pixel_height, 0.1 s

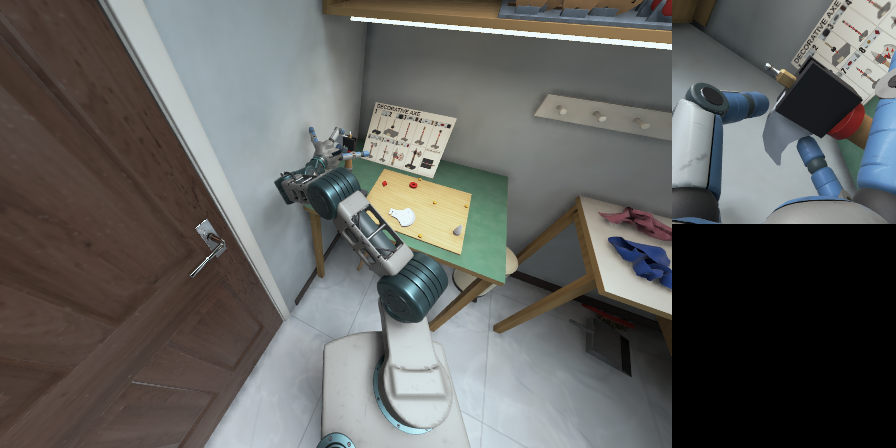R 15 463 816, 43 0 90, -16 98 8, 46, tips 0 -32 158, 120 0 142, 0 32 158, -121 0 141. Base. Camera 772, 0 77 64, 100 0 0

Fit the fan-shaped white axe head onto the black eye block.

R339139309500500500499t500500500i504500496m500500500r497500498 B500500500
